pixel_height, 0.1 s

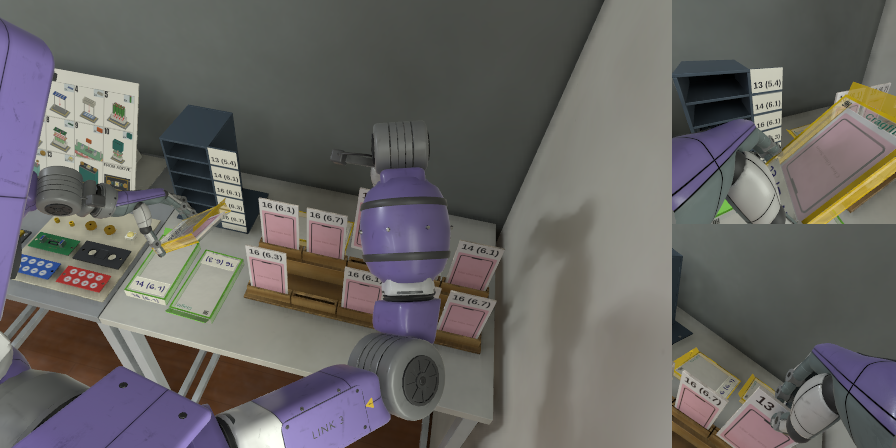R 106 565 607, -1 100 3, 20 -2 98, 0, tips 16 37 124, 24 53 125, 7 52 125, -10 41 59. L -291 712 638, 53 82 -22, -44 4 -90, 90, tips 16 4 124, 21 -103 125, 4 -99 126, -13 -99 122. Base. Camera 857, 3 72 69, 100 -5 0

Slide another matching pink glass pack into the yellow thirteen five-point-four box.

R377196325512485503499t501509497i499497498m499495498r500500498 L176232145500500500485t500459499i500518504m501513500r500509501 B500500500
